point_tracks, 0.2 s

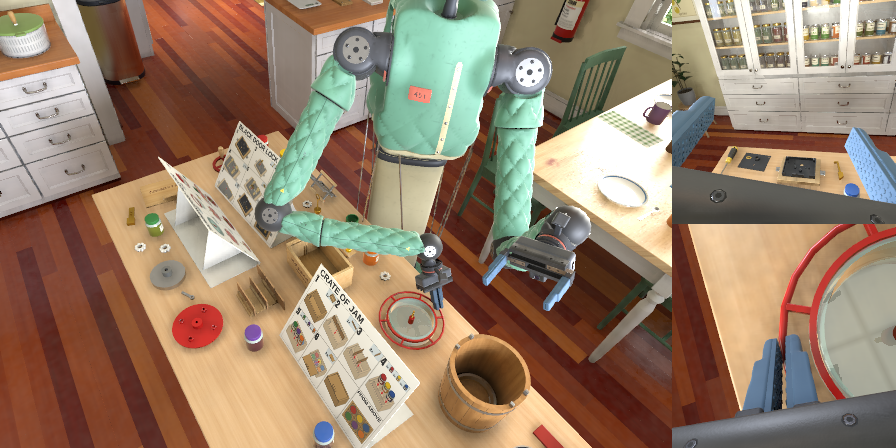R 336 266 1465, 22 93 29, -89 31 -34, 5. L 343 124 845, -69 57 -45, -68 -29 67, 110. Base. Camera 2053, 5 -68 -73
0: (431.5, 271.1, 1.431)
1: (440.4, 302.6, 1.469)
2: (434.1, 305.5, 1.461)
10: (546.0, 250.6, 0.898)
11: (484.9, 276.0, 0.889)
12: (550.5, 302.7, 0.801)
base: (0.000, 0.000, 0.000)

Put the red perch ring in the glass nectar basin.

0: (431.2, 271.9, 1.435)
1: (439.3, 303.7, 1.472)
2: (434.3, 305.9, 1.466)
10: (545.9, 250.6, 0.899)
11: (484.8, 276.0, 0.889)
12: (550.4, 302.6, 0.801)
